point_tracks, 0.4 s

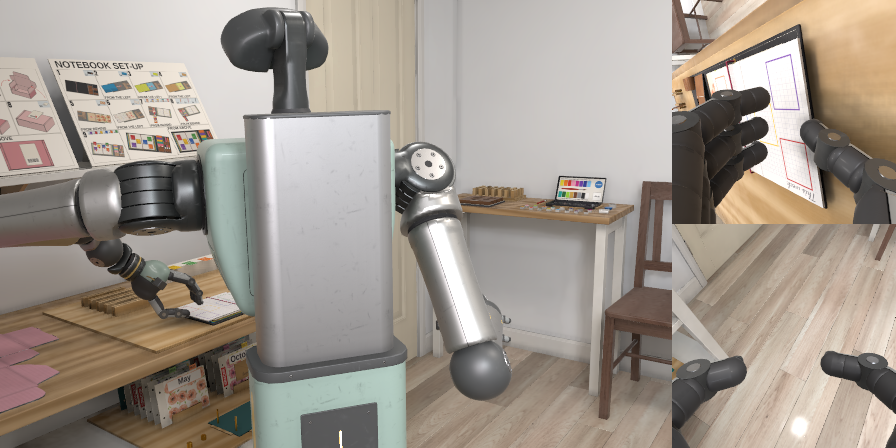R 324 265 1626, 12 36 93, 99 0 -13, 48, tips 0 -34 129, 23 103 129, 0 32 131, -23 100 131. L -342 187 1509, 68 57 47, -55 81 -19, 22, tips 0 21 145, 23 -19 146, 0 -19 146, -23 -19 147. Base. Camera 1300, -3 -98 -19
0: (467.2, 318.2, 1.515)
1: (450.4, 328.5, 1.631)
2: (477.9, 329.1, 1.622)
3: (0.000, -0.034, 0.129)
4: (0.023, 0.103, 0.129)
5: (0.000, 0.032, 0.131)
6: (-0.023, 0.100, 0.131)
10: (146.1, 276.2, 1.452)
11: (182.6, 311.1, 1.505)
12: (193.4, 295.9, 1.513)
13: (0.000, 0.021, 0.145)
14: (0.023, -0.019, 0.146)
15: (0.000, -0.019, 0.146)
16: (-0.023, -0.019, 0.147)
base: (0.000, 0.000, 0.000)

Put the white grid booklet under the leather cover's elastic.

0: (467.2, 318.2, 1.515)
1: (450.3, 328.5, 1.631)
2: (477.9, 329.1, 1.622)
5: (0.000, 0.032, 0.130)
6: (-0.023, 0.103, 0.128)
10: (154.1, 274.2, 1.467)
11: (190.0, 308.8, 1.520)
12: (200.6, 293.7, 1.528)
